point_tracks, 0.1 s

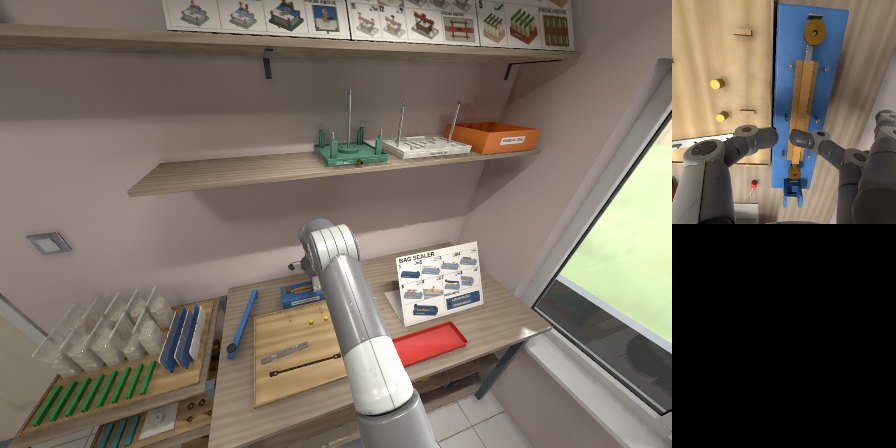R -101 276 1026, -1 84 55, -30 -52 80, 13, tips 0 -19 157, 30 119 162, 0 17 159, -30 119 162. Base. Camera 886, 0 -85 -53
0: (311.8, 264.0, 0.960)
1: (313.7, 286.0, 1.013)
2: (312.1, 280.8, 1.039)
3: (0.000, -0.019, 0.157)
4: (0.030, 0.119, 0.162)
5: (0.000, 0.017, 0.159)
6: (-0.030, 0.119, 0.162)
base: (0.000, 0.000, 0.000)

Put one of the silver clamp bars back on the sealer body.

0: (307.9, 271.8, 0.918)
1: (310.1, 293.6, 0.973)
2: (308.7, 289.0, 0.994)
3: (0.000, -0.017, 0.157)
4: (0.030, 0.123, 0.159)
5: (0.000, 0.014, 0.158)
6: (-0.030, 0.123, 0.158)
